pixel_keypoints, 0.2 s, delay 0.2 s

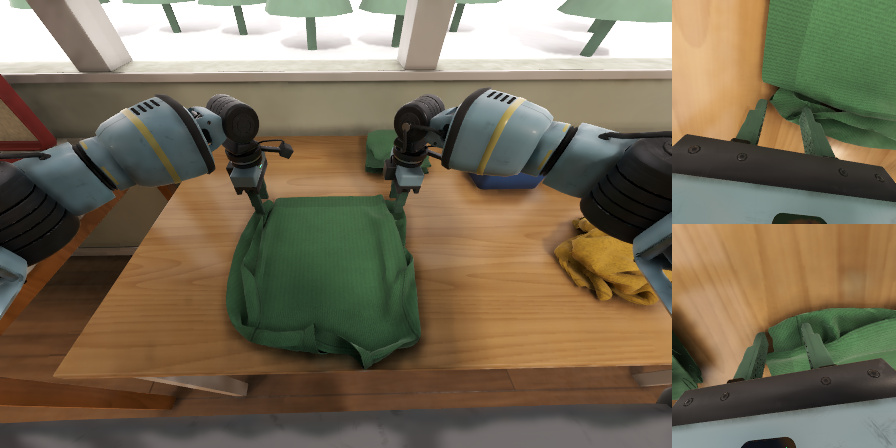R 153 -59 573, -1 65 76, 1 76 -65, 43. L -189 -57 569, 0 65 76, 2 76 -65, 42. Base. Head -1 50. Camera 422, 0 -65 -76

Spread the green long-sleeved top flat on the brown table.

R569407506555454505560479506 L412407505
